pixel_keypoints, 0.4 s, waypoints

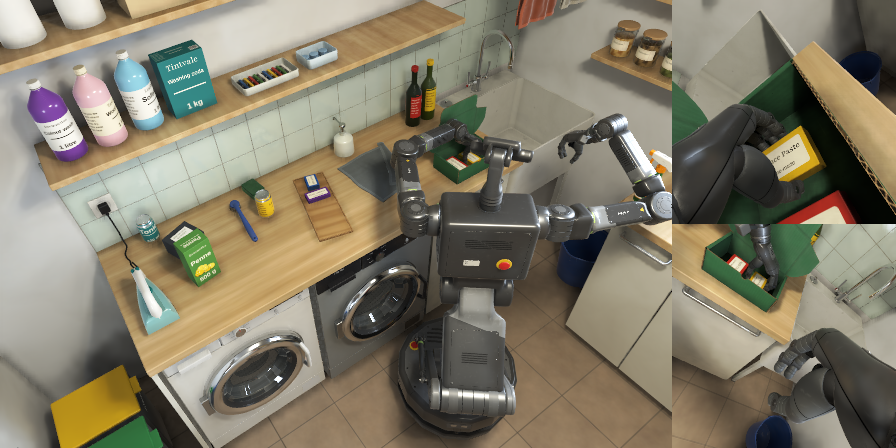R 867 -248 1823, 7 69 72, -48 -61 63, 25, tips 15 27 125, 24 67 125, 6 67 125, -10 40 66, -22 39 60. L 596 -291 2149, 8 69 72, -82 45 -34, 49, tips 15 -14 124, 21 -78 125, 5 -78 126, -13 -78 122, -27 -75 109. Base. Camera 1401, -8 -69 -72

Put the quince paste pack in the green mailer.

R738360500735405498724394502t500500500i500500500m500500500r500500500l500500500 L637368500627407499640396501t500502500i500499500m500499500r500498500l500498500 B500500500
